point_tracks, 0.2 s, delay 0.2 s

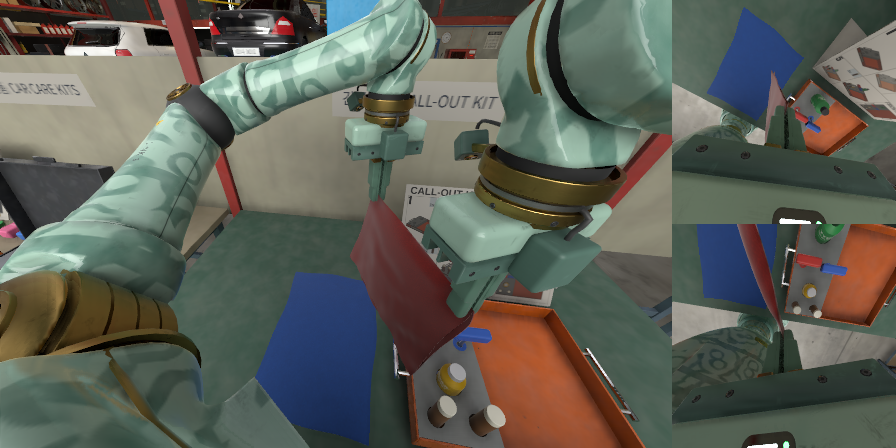R 133 80 231, 0 80 61, 97 -15 20, 3. L 73 -56 399, 1 79 61, 97 -15 18, 3. Base. Head 40 38. Camera 560, 0 -79 -62
0: (521.9, 200.6, 0.159)
1: (454.1, 302.5, 0.229)
2: (472.8, 297.7, 0.234)
10: (384.8, 119.4, 0.325)
11: (382.0, 190.9, 0.401)
12: (370.1, 192.5, 0.397)
base: (0.000, 0.000, 0.000)
head: (0.699, 0.663)

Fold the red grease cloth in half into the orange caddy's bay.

0: (529.0, 201.9, 0.158)
1: (457.2, 303.8, 0.228)
2: (477.3, 298.7, 0.233)
10: (387.9, 119.5, 0.324)
11: (384.5, 191.2, 0.400)
12: (371.7, 192.8, 0.395)
base: (0.032, -0.039, -0.172)
head: (0.698, 0.663)
